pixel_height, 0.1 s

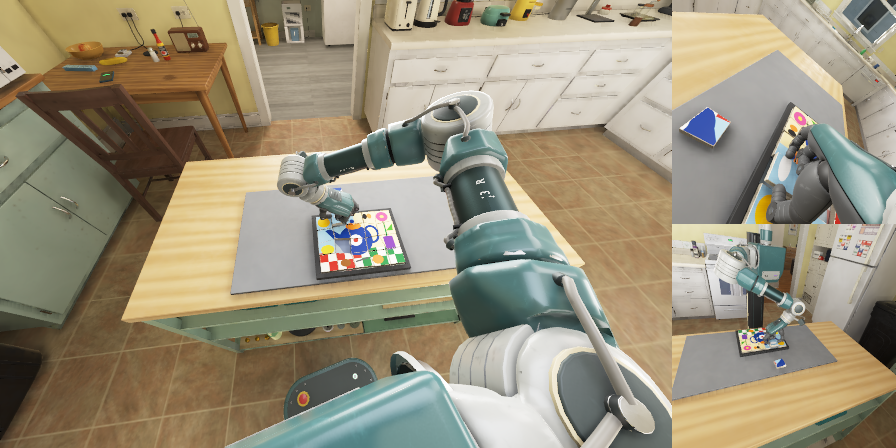R 7 539 411, -1 100 2, 99 0 13, 23, tips 17 20 107, 17 72 108, 6 45 63, -10 42 56, -22 41 51. Base. Camera 578, 0 81 58, 100 0 0

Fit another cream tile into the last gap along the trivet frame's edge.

R337218033501500500485t500505499i500495499m500500500r500500500l500500500 B500500500
